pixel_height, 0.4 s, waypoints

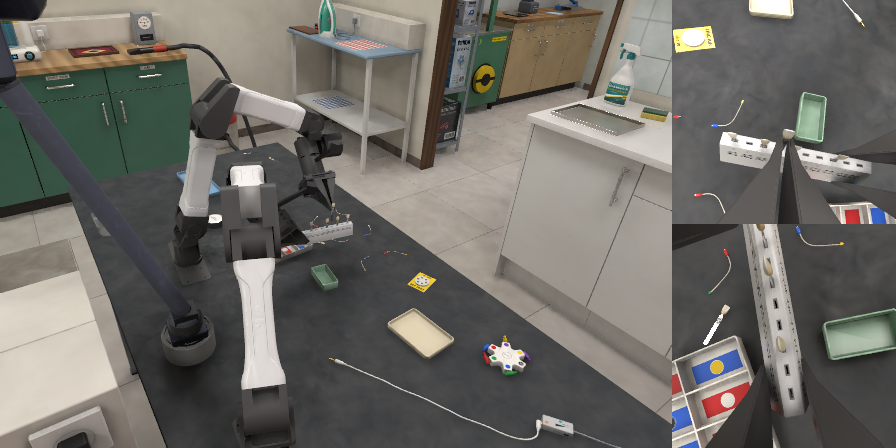R -62 641 961, 47 85 22, 42 0 -91, 27. L 4 573 1000, 30 71 -64, -89 -2 -45, 4. Camera 727, 2 53 85, 100 -3 0

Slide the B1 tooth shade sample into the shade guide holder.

R302236085500500500495 L330206151489500494499
